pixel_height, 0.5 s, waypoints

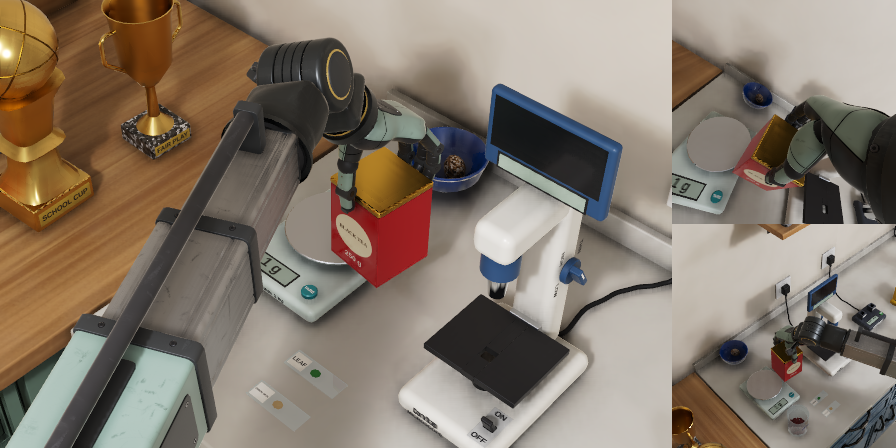R 44 817 931, 1 100 0, 75 -1 66, 76, tips 15 2 124, 21 92 126, 4 92 125, -13 93 122. Camera 996, 0 69 73, 100 0 0

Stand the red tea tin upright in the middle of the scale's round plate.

R337145169500482500485t499515500i500492501m500495500r500497500
